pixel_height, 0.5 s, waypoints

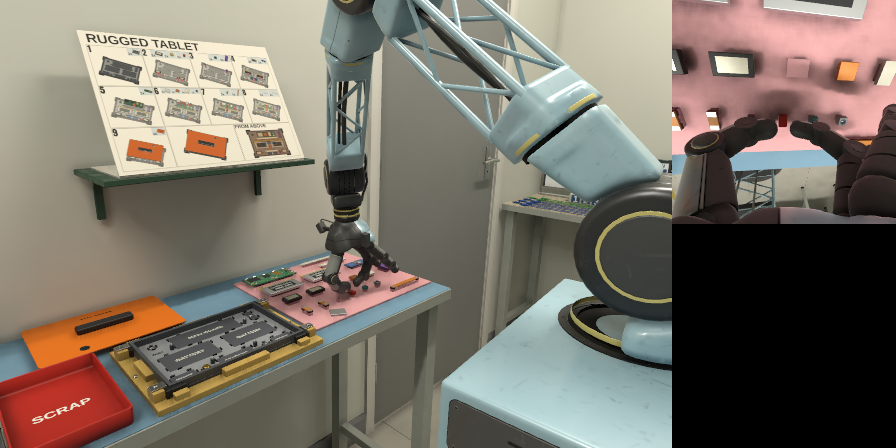R 38 429 1034, 7 99 8, 73 -11 67, 14, tips 0 -20 158, 30 124 157, 0 17 160, -30 124 157. Base. Camera 461, 0 25 97, 100 0 0

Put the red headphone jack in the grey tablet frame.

R351290021500500500499t500500500i500500500m500500500r500500500 B500500500
